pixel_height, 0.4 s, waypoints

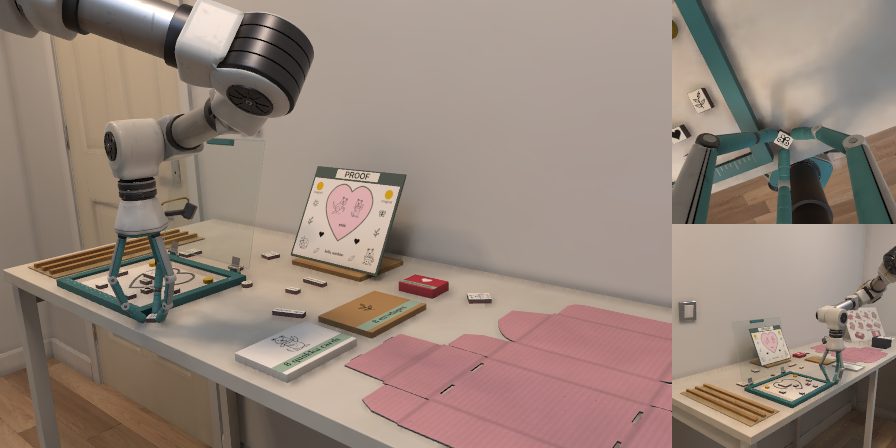R -331 381 984, 0 100 0, -8 0 -100, 20, tips 0 -16 200, 15 8 200, -14 8 200. Base. Camera 394, -1 23 97, 100 4 0

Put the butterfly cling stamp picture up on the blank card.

R151306025500500500483t500505498i491495496m508495496 B500500500
